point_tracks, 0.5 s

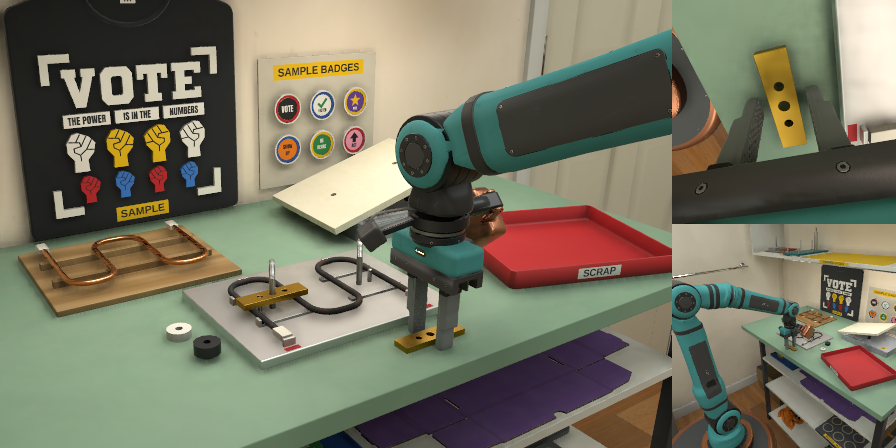R 114 128 890, -2 94 34, -56 -29 78, 40. Camera 432, 2 -94 -34
0: (436.0, 236.2, 0.850)
1: (446.2, 339.7, 0.867)
2: (413.6, 319.8, 0.913)

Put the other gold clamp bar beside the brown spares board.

0: (406.7, 188.7, 0.841)
1: (417.5, 294.1, 0.858)
2: (386.0, 276.3, 0.905)
